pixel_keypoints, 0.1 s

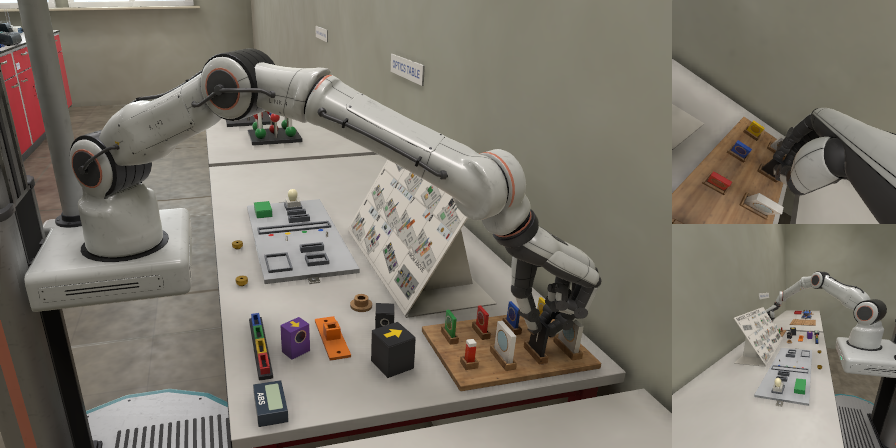R 335 161 921, 1 92 39, 98 -9 19, 1, tips 22 57 175, 33 80 177, 8 80 177, -14 58 85, -30 58 77. Base. Camera 592, -1 -92 -40

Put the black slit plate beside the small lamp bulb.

R714539495698638495708637494t501512495i499494498m500494497r500501497l500501497 B500500500
